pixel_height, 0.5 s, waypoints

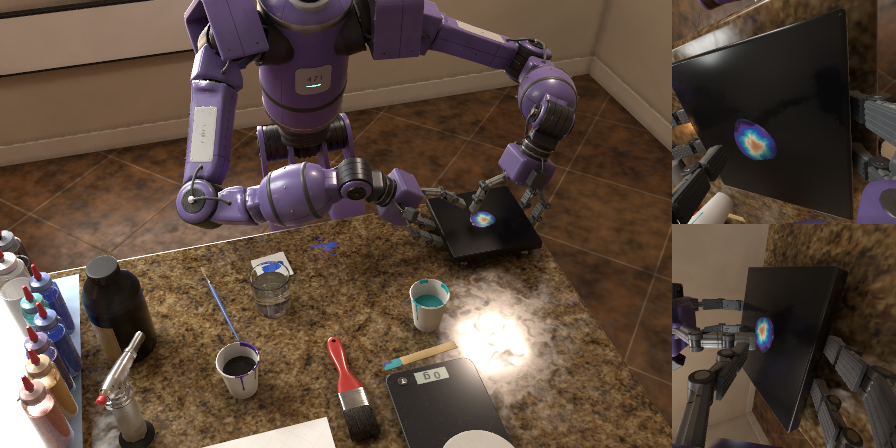R 213 980 1089, 80 58 16, -57 81 -12, 81. L 337 1004 1114, -37 91 -18, 90 40 19, 125. Camera 1042, -2 67 74, 100 3 0

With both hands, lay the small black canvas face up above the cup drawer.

R446204098500500499499 L498204072500500501499
